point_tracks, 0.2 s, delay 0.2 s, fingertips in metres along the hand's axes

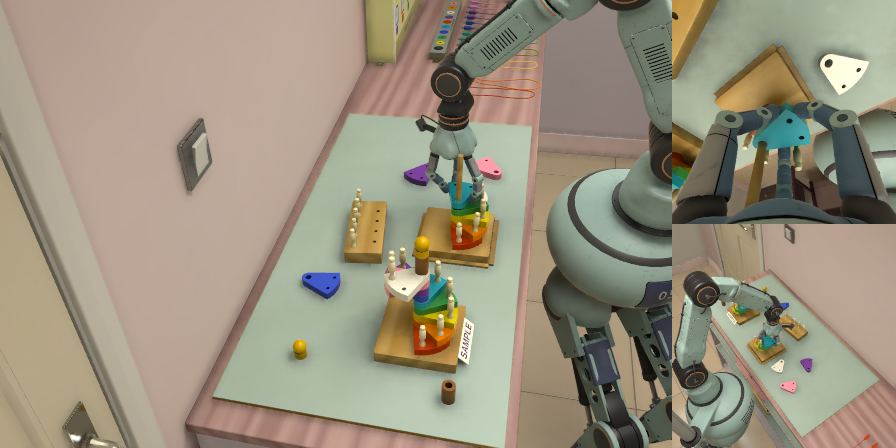R 247 -80 1474, 9 79 60, 98 -18 9, 43, tips 0 -14 145, 17 11 145, -46 27 146. Base. Camera 978, -7 -78 -62
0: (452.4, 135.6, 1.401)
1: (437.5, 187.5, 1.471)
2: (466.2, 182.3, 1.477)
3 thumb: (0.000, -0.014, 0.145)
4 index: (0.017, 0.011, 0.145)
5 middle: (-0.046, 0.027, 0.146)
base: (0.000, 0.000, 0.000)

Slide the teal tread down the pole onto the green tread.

0: (452.7, 137.0, 1.404)
1: (441.0, 188.3, 1.474)
2: (462.8, 184.3, 1.478)
3 thumb: (-0.001, 0.000, 0.139)
4 index: (-0.006, 0.001, 0.133)
5 middle: (-0.017, 0.012, 0.140)
